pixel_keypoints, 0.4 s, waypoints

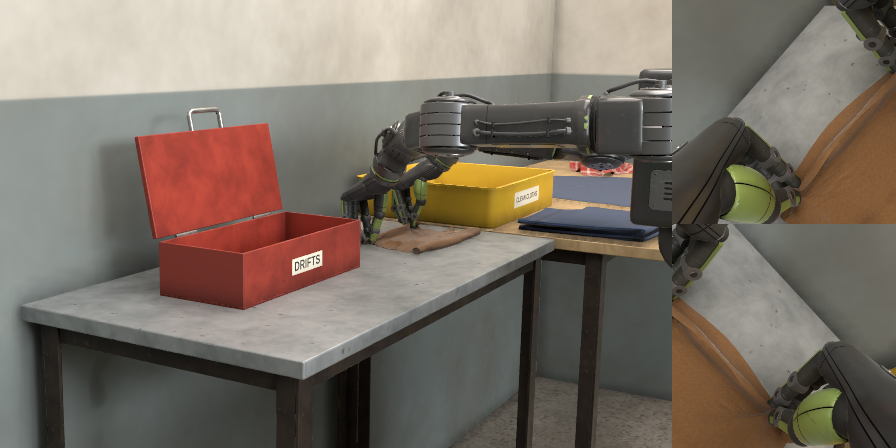R 155 -4 2100, -1 99 17, -96 -6 29, 0, tips 15 41 125, 22 51 126, 5 50 125, -13 47 121, -28 49 109. L 64 24 1958, -1 98 17, 68 13 -72, 0, tips 15 -38 125, 21 -49 125, 4 -48 125, -12 -47 122, -28 -49 110. Base. Camera 383, 1 -98 -18

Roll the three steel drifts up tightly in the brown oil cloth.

R571412501577496500565496501t506544472i496472485m499488493r500501500l500500500 L532429500535520500528518500t507452471i496526485m501512493r500500500l500500500 B500500500
